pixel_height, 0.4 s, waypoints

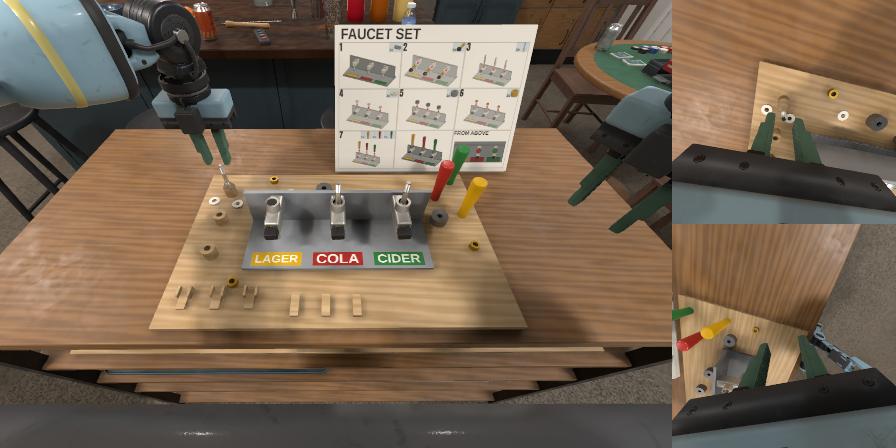R 324 242 220, 0 100 0, 50 0 -86, 40. L -232 324 430, 0 100 0, 100 0 0, 25. Base. Head 0 51. Camera 436, 0 78 63, 100 0 0

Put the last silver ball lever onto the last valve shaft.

R600207194 L222172073
